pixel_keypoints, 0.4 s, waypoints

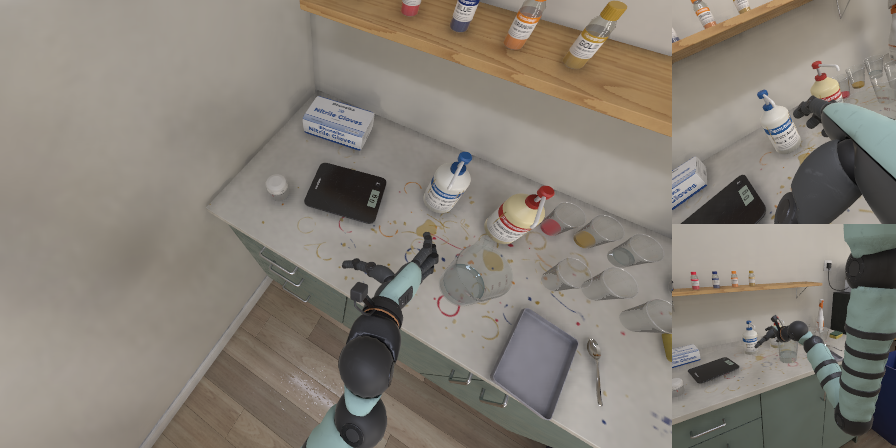R 98 50 562, -24 -50 83, 96 -27 11, 96, tips 15 -37 107, 29 132 105, 5 133 106, -19 133 102, -45 123 84. Base. Camera 724, 0 -45 -89

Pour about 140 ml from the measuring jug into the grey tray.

R581661542537580528592577511t500500500i499500500m500499500r500500500l499502497 B500500500
